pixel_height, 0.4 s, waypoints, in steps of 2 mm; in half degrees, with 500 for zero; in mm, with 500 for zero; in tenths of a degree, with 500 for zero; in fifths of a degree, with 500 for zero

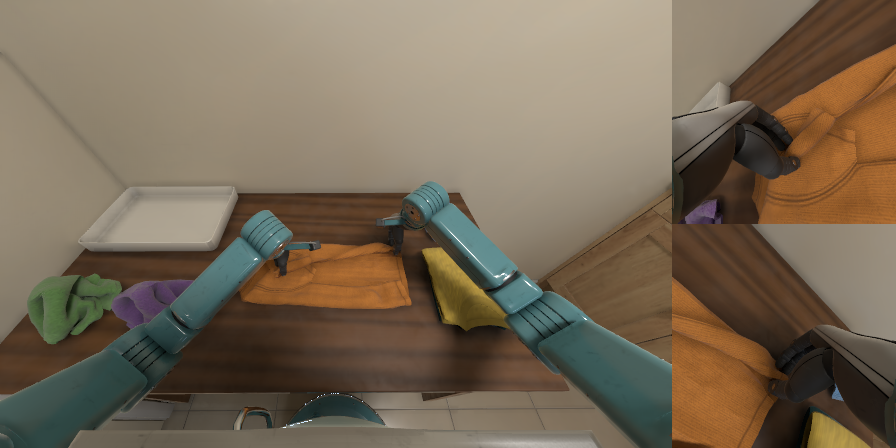R 169 527 377, 0 96 -27, 5 27 96, 21, tips 15 29 124, 21 65 125, 4 65 125. L -143 524 311, 0 98 -20, 34 -19 -92, 21, tips 15 -29 124, 21 -65 125, 4 -65 125. Base. Head 0 49. Camera 1353, 0 75 66, 100 0 0

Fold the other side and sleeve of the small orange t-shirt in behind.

R395254414492501500499t500500500i500501500m500500500 L285276414496525494500t500500500i500499500m500500500 B500500500 E501500
